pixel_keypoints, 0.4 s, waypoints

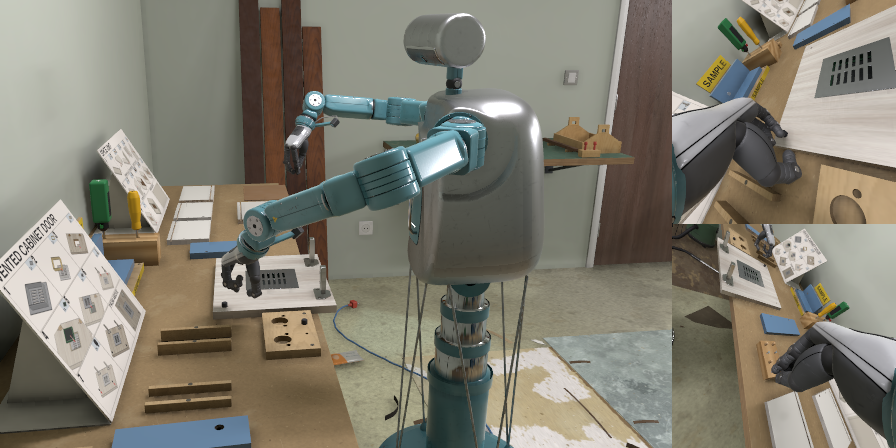R -122 -168 1990, -1 96 29, -58 22 -78, 0, tips 8 40 123, 20 47 125, 3 51 126. L -199 154 1363, 4 94 34, 80 17 -58, 14, tips 17 -26 107, 17 -67 108, 7 -43 72. Base. Camera 602, 1 -96 -29

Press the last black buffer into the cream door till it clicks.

R460361500463418502457420498t499501500i500500500m500498499 L461546468469631463454625465t500500500i500500500m500500502 B500500500
